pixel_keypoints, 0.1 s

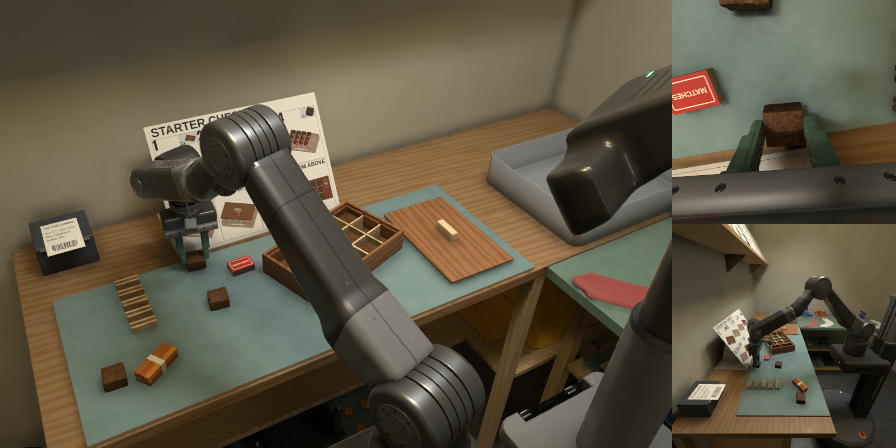R -310 67 1319, -2 80 61, -93 21 -31, 39. Base. Camera 1741, 2 -80 -60

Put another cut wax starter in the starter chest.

R354463490372526489349534491
